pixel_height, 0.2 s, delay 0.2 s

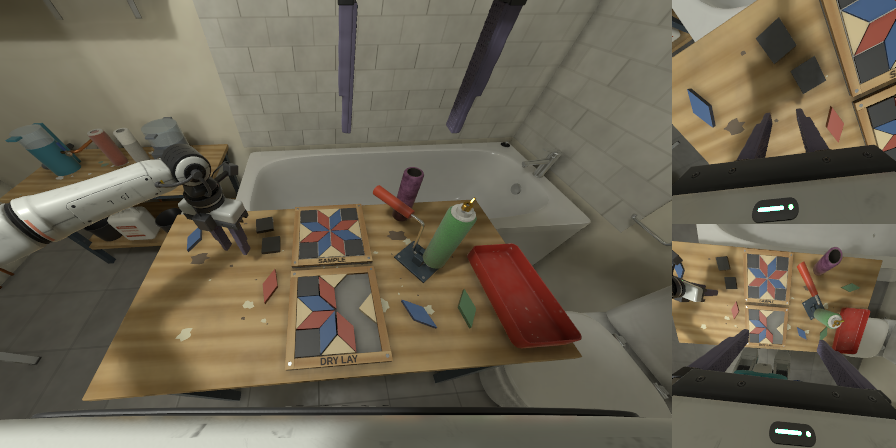R 83 134 285, 0 100 0, 100 0 0, 128. L -268 499 339, 0 100 0, 97 0 -25, 46. Base. Head 0 50. Camera 563, 0 77 64, 100 0 0

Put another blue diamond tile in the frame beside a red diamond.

R400119430 L207235059501513501500 E500499
